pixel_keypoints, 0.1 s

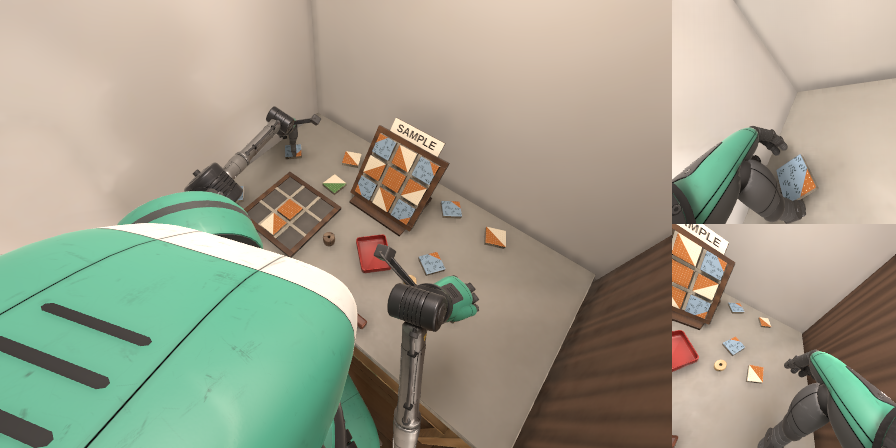R 196 163 660, 1 53 85, 87 -42 26, 96, tips 15 -12 123, 21 106 124, 4 106 125, -13 107 122, -28 104 102. L -149 -283 1177, 3 53 85, 10 84 -53, 74, tips 15 -2 124, 24 -91 125, 6 -92 125, -10 -40 66, -22 -39 59. Base. Camera 890, -1 -53 -85

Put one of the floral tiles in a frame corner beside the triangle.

R615586500 L451343509456395512456370506t500497500i500503500m500503500r500500500l500500500 B500500500
